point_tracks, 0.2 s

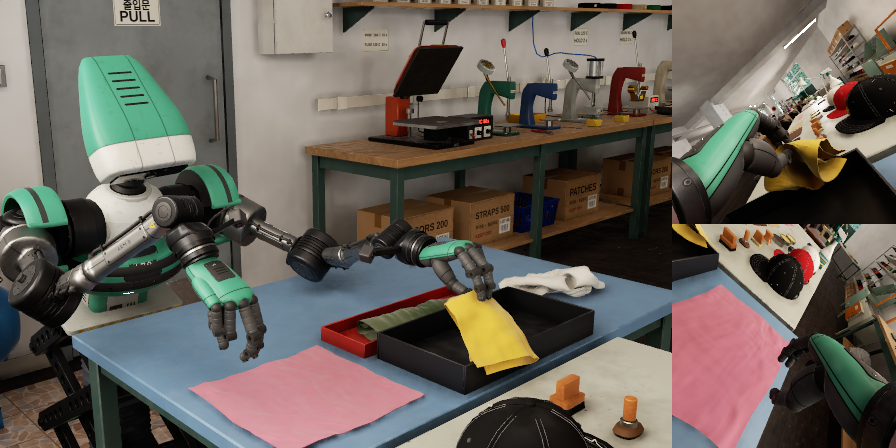R -150 184 1165, 1 97 24, 73 15 -66, 42, tips 15 18 124, 24 76 125, 6 75 125, -10 40 66, -22 39 60. L 240 122 1299, 49 79 -37, -46 59 66, 0, tips 16 -42 122, 23 -57 124, 6 -56 123, -10 -43 56, -22 -42 51. Base. Camera 555, -1 -97 -23
0: (231.6, 268.7, 1.136)
1: (222.1, 339.8, 1.185)
2: (249.0, 350.5, 1.144)
3: (0.015, 0.018, 0.124)
4: (0.024, 0.076, 0.125)
5: (0.006, 0.075, 0.125)
6: (-0.010, 0.040, 0.066)
7: (-0.022, 0.039, 0.060)
10: (439.4, 238.6, 1.343)
11: (474.6, 298.9, 1.306)
12: (481.5, 292.6, 1.292)
13: (0.016, -0.042, 0.122)
14: (0.023, -0.057, 0.124)
15: (0.006, -0.056, 0.123)
16: (-0.010, -0.043, 0.056)
17: (-0.022, -0.042, 0.051)
base: (0.000, 0.000, 0.000)

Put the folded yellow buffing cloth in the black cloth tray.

0: (231.6, 268.7, 1.136)
1: (222.0, 339.9, 1.185)
2: (249.0, 350.6, 1.144)
6: (-0.010, 0.040, 0.065)
7: (-0.021, 0.039, 0.060)
10: (435.2, 242.9, 1.352)
11: (468.6, 303.8, 1.317)
12: (475.6, 297.9, 1.304)
13: (0.017, -0.050, 0.119)
14: (0.023, -0.053, 0.123)
15: (0.006, -0.053, 0.122)
16: (-0.010, -0.044, 0.056)
17: (-0.021, -0.041, 0.052)
